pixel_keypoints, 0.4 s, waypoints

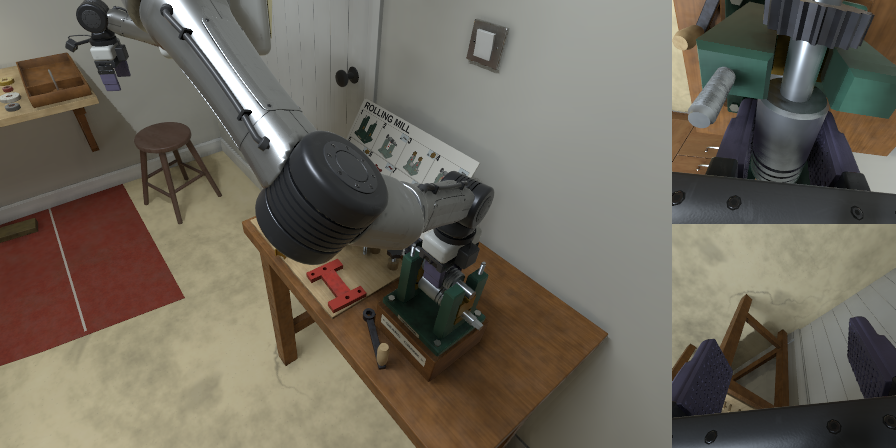R -645 -429 1180, 0 74 67, -11 -67 73, 94. L 201 89 750, 0 74 67, 81 -39 44, 42. Base. Camera 767, 0 -74 -67

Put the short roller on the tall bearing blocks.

R267219500 L617507510614567506595584512 B500500500
